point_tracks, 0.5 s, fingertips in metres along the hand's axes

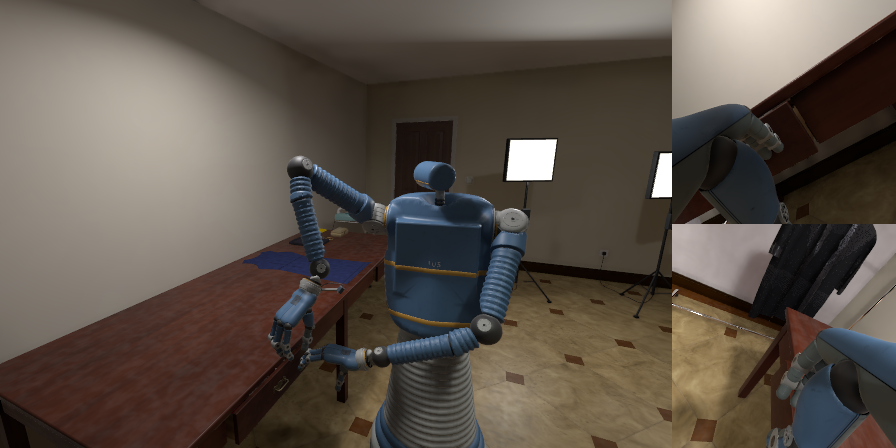R -148 471 1256, 1 98 22, -73 16 -67, 48, tips 26 38 198, 37 112 200, 7 112 199, -22 112 193. L -62 668 1491, -51 79 35, 81 58 -12, 154, tips 26 18 196, 37 -166 198, 7 -168 199, -22 -169 194. Camera 1638, -1 -98 -22
0: (294.7, 319.2, 1.230)
1: (303.0, 344.7, 1.279)
2: (288.3, 352.1, 1.233)
3 thumb: (0.026, 0.038, 0.198)
4 index: (0.037, 0.112, 0.200)
5 middle: (0.007, 0.112, 0.199)
6 ring: (-0.022, 0.112, 0.193)
10: (334.7, 355.1, 1.449)
11: (336.8, 384.9, 1.480)
12: (305.5, 360.4, 1.501)
13 thumb: (0.026, 0.018, 0.196)
14 index: (0.037, -0.166, 0.198)
15 middle: (0.007, -0.168, 0.199)
16 ring: (-0.022, -0.169, 0.194)

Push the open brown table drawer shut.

0: (294.7, 319.3, 1.230)
1: (303.0, 344.7, 1.279)
2: (288.3, 352.2, 1.233)
3 thumb: (0.027, 0.037, 0.198)
4 index: (0.037, 0.111, 0.200)
6 ring: (-0.022, 0.113, 0.193)
10: (328.0, 353.0, 1.464)
11: (330.1, 382.7, 1.494)
12: (299.3, 358.5, 1.515)
13 thumb: (0.026, 0.017, 0.196)
14 index: (0.037, -0.163, 0.200)
15 middle: (0.007, -0.168, 0.200)
